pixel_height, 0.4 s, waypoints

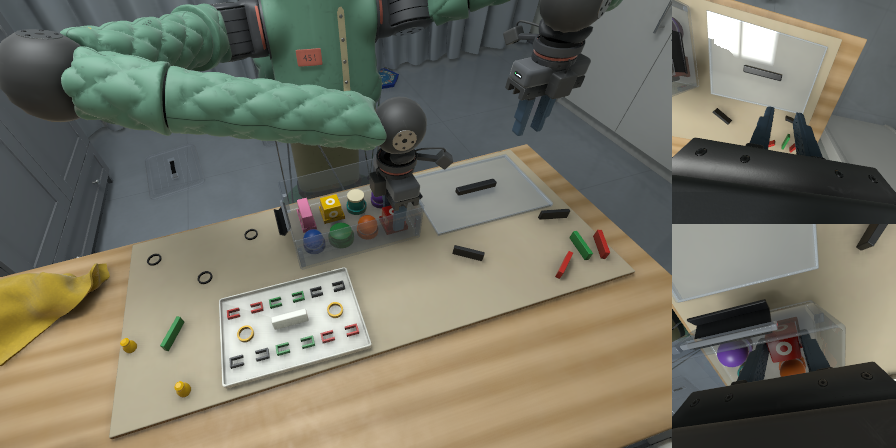R 74 546 505, 0 100 -1, 27 0 -96, 44. L 322 405 580, 0 100 0, 96 1 27, 28. Camera 587, -6 74 67, 100 8 0

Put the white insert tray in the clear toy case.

R393202078501499500500 L527125182500500499500
